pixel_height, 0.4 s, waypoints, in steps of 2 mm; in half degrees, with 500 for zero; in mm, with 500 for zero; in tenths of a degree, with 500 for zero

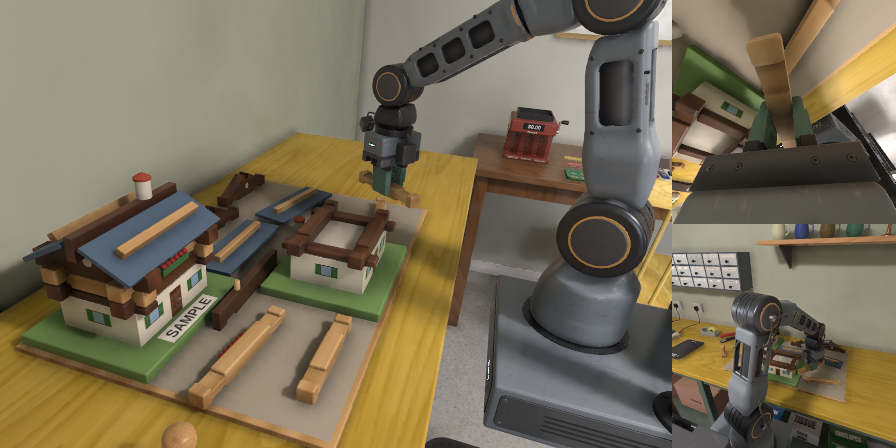R 117 322 836, 0 100 1, 81 -1 58, 22. Base. Camera 1289, 2 44 90, 100 -6 0

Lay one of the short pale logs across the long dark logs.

R360185495500441500479
